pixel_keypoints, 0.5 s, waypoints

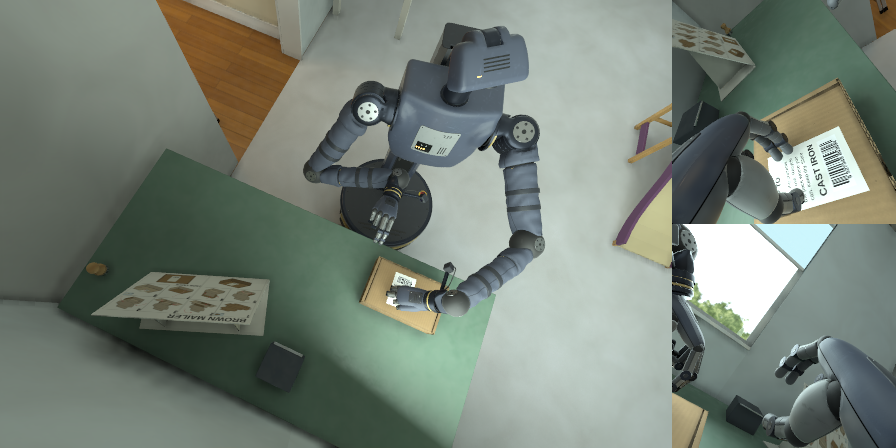R 138 45 1045, -38 90 20, -14 16 -98, 42, tips 15 18 125, 24 75 126, 7 75 126, -10 41 66, -21 39 60. L 220 238 1087, -6 28 96, 98 21 0, 40, tips 15 -19 124, 24 -74 125, 6 -74 126, -10 -40 66, -21 -39 59. Base. Camera 1981, 5 -28 -96

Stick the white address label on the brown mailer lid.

R557468500542516505542523496t500500500i500500500m500500500l500500500 L571608506572615505552608506t500500500i500500500m500501500r500500500l500500500 B500500500
